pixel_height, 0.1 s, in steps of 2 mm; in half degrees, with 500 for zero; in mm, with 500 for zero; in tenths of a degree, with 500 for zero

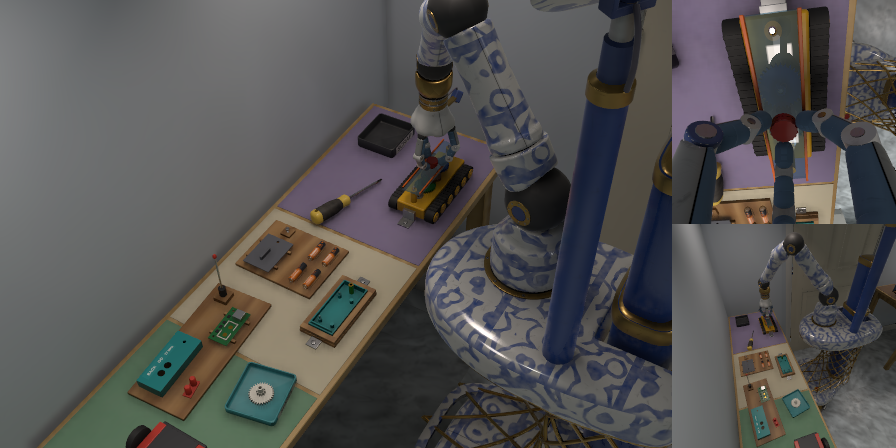R 135 1242 1438, 0 100 0, 36 0 -93, 26, tips 0 -21 147, 18 10 147, -18 10 147. Base. Camera 2102, -4 70 71, 100 6 0

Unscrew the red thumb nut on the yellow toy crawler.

R431158430500500500481t500505500i495497500m505497500
